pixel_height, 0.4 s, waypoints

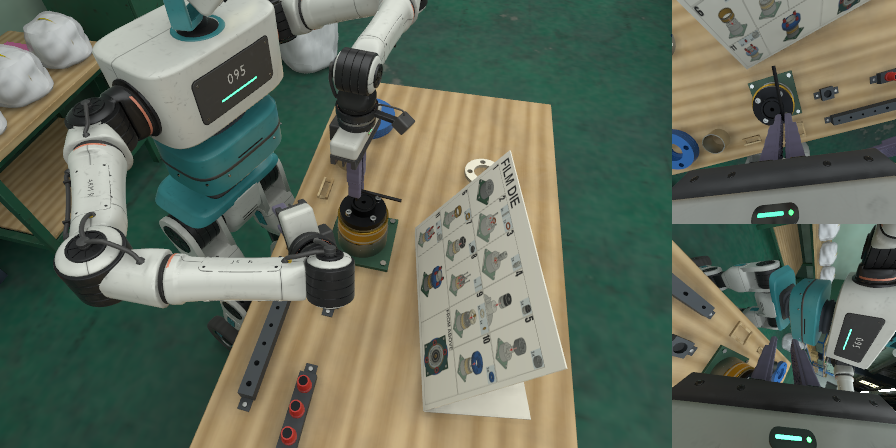R -112 591 474, -36 50 79, -21 -87 45, 26. L 24 616 566, 1 100 0, -38 0 -92, 5. Base. Camera 824, -2 79 61, 100 3 0

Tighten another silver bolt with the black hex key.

R282217232 L347196179500482501495 B500500500
